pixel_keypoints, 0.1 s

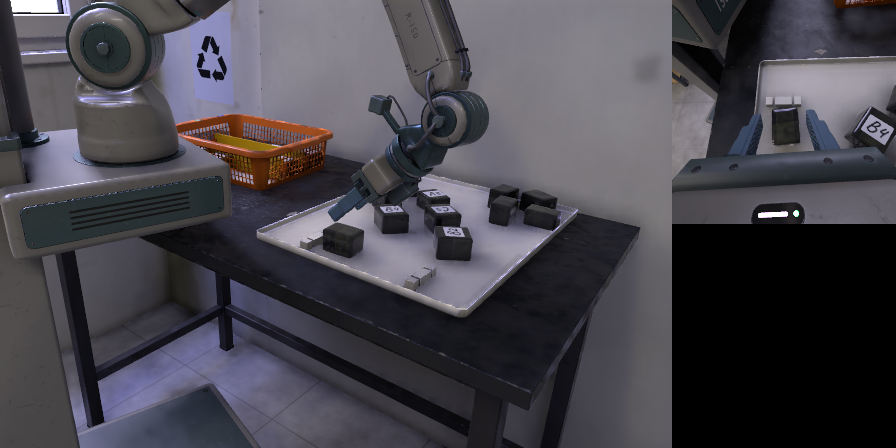R 20 -27 842, -61 49 63, 56 -30 77, 55. Base. Camera 379, 3 -92 -38

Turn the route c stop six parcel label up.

R564416503498489503524469502 B500500500
